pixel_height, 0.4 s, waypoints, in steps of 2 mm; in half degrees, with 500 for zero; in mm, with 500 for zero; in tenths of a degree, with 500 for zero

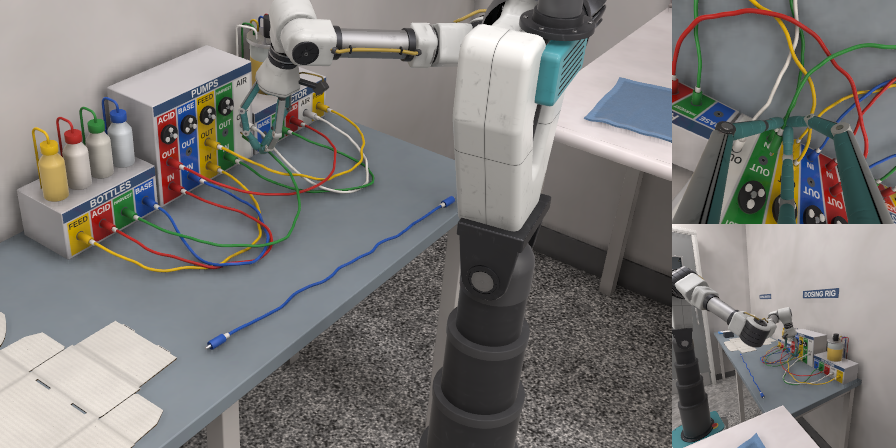R -117 919 1663, -21 96 17, -62 0 -79, 5, tips 0 -7 200, 8 6 201, -3 9 198. Base. Camera 1795, 2 55 83, 100 -3 0

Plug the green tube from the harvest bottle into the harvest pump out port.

R252147431501496500495t500509497i491494496m500493499 B500500500
